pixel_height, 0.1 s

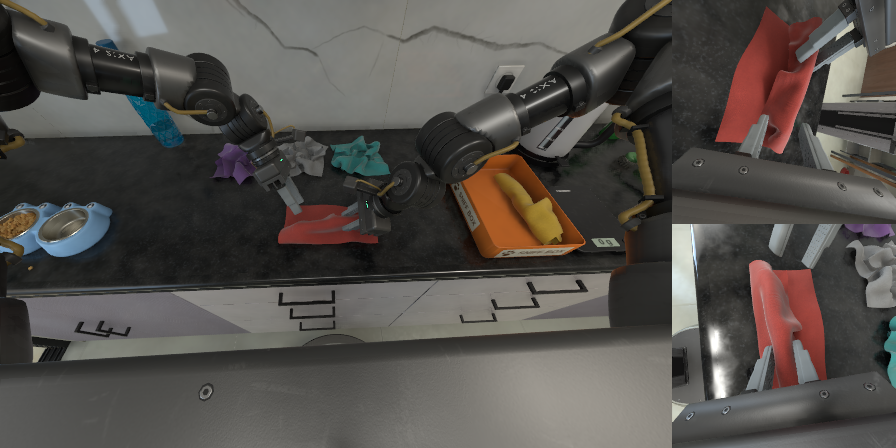R 29 455 315, -52 83 23, -4 -29 96, 26. L -95 426 346, 44 83 -35, 5 -41 -91, 43. Base. Head -3 56. Camera 518, 0 83 56, 100 0 0

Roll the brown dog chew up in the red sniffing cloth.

R347222058503500502497 L299200087512504512498 B500500500
